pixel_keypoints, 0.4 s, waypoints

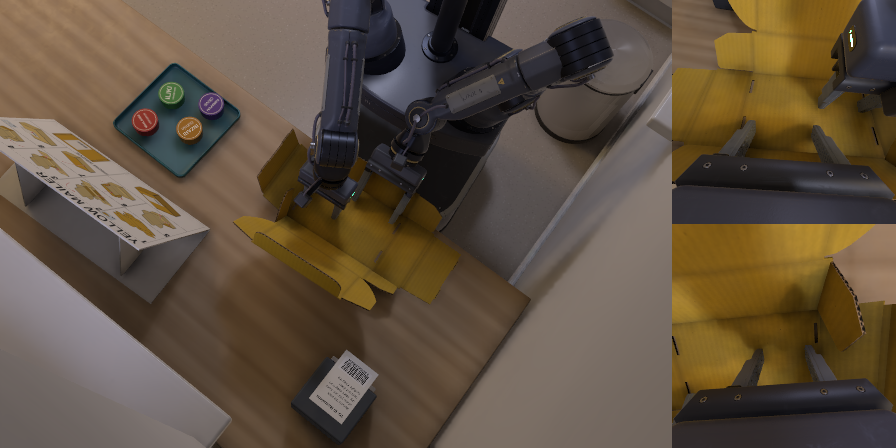R -29 -41 1595, -13 43 89, -83 -54 14, 58. L 82 -37 1597, -42 78 46, -84 -53 13, 80. Base. Camera 1513, 5 -32 -95

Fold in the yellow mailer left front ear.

R491431508502488507469455508 L573397465535455470556476475 B500500500
